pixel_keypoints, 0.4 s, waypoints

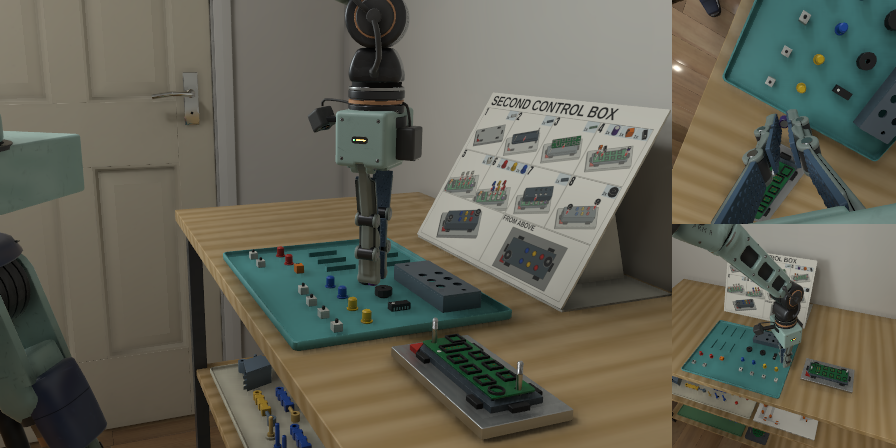R 44 47 830, -1 97 24, 41 -22 89, 10. Base. Camera 338, 0 -97 -24

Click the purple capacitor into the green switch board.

R618424328610604337615595330 B500500500
